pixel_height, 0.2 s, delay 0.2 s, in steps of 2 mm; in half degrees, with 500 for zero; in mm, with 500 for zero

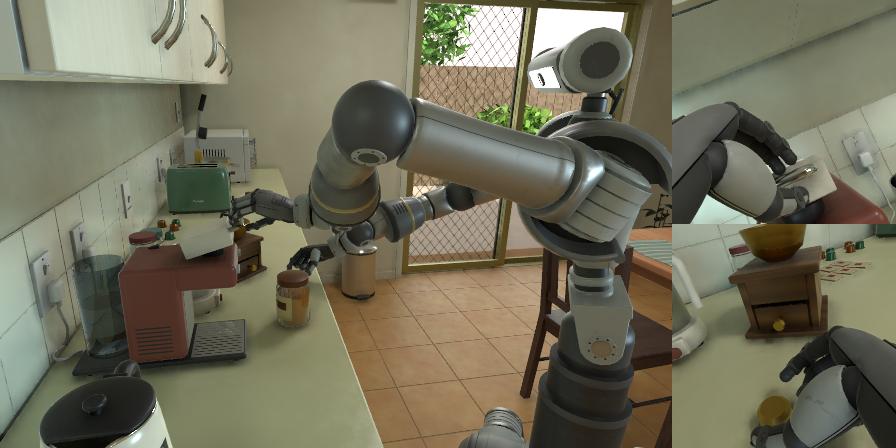R -101 478 1091, -52 62 -59, -75 0 66, 29, tips 13 11 105, 13 67 105, 5 37 62, -8 34 56, -18 33 50. L -176 250 820, -73 62 28, 67 73 15, 20, tips 13 -23 104, 18 -56 105, 3 -55 105, -10 -56 102, -23 -58 92. Camera 1371, 0 30 95, 100 -1 0

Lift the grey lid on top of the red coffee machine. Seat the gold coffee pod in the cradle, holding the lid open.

R295273445500500500499t500501500i500499500m500500501r500500500l501500500 L243220560500500500499t500499500i500500500m500501500r500501500l500501500
